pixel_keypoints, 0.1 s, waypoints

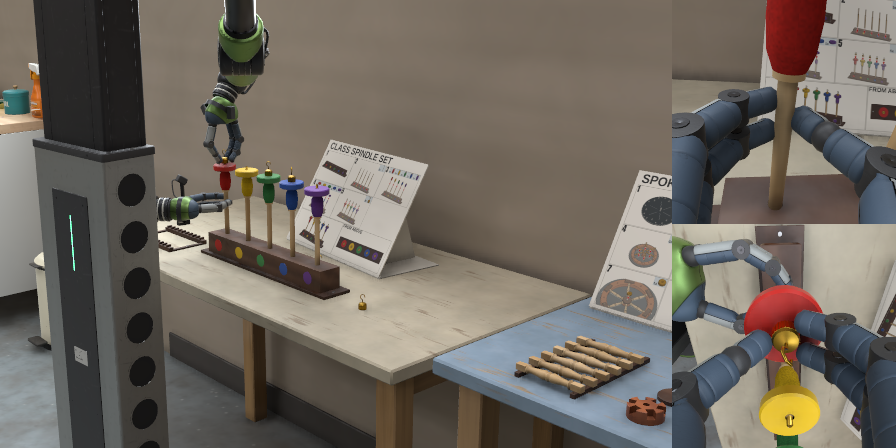R -285 -172 2441, 2 96 29, 70 -22 68, 14, tips 0 -16 145, 12 15 147, -12 15 146. L -288 -57 2471, 83 -15 54, 56 21 -80, 7, tips 0 12 145, 12 -11 146, -12 -11 147. Base. Camera 740, 0 -96 -26

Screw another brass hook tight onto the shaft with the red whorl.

R384329501384399504392397497t500514494i500489496m500490496 L349477496391467501387465498t500490496i500510496m500511496
